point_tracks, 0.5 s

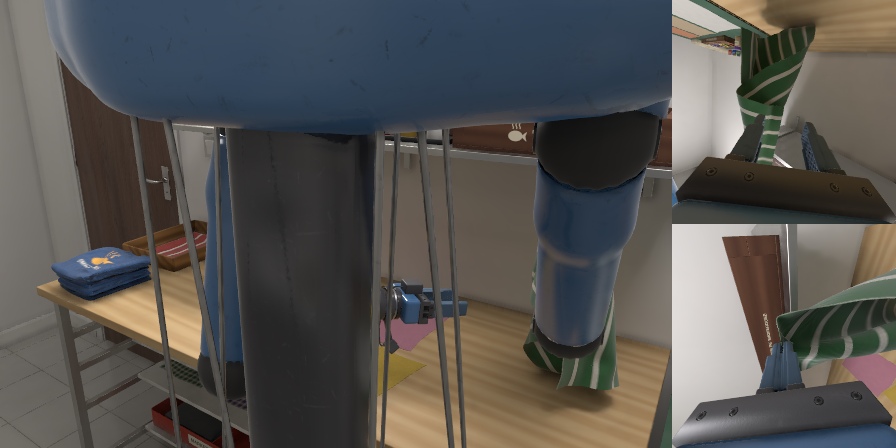R 452 -153 992, 36 7 93, -10 99 -4, 2. L 241 159 1110, 97 1 23, -22 -28 93, 52. Base. Camera 724, -2 -95 -30
0: (588.1, 123.0, 0.881)
1: (583.7, 133.2, 0.993)
2: (582.8, 145.2, 0.992)
10: (397.4, 302.0, 1.082)
11: (445.8, 293.8, 1.144)
12: (460.7, 308.5, 1.077)
base: (0.000, 0.000, 0.000)

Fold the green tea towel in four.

0: (601.3, 120.6, 0.868)
1: (584.3, 130.7, 0.985)
2: (584.6, 142.2, 0.984)
10: (399.4, 296.8, 1.086)
11: (450.7, 290.1, 1.139)
12: (463.3, 304.5, 1.070)
